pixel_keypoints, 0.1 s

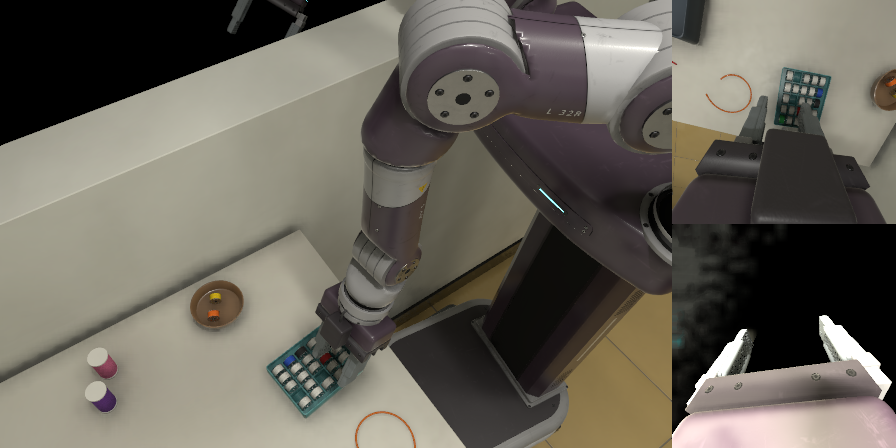R -148 -347 1056, -49 82 30, -87 -50 -4, 94. L -1 196 789, -27 73 62, -65 -62 45, 46. Camera 856, 1 -59 -80

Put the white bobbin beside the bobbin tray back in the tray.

R450141500447249500395203500 L547601464502658471538717463
